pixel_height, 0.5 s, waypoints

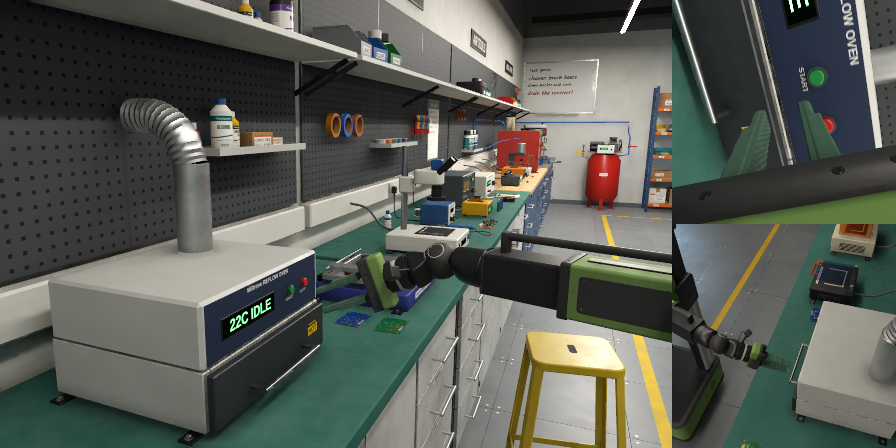R -21 359 1064, -90 38 23, -35 -92 16, 32. Camera 481, 0 18 98, 100 0 0

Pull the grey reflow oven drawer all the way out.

R318342055471480468500
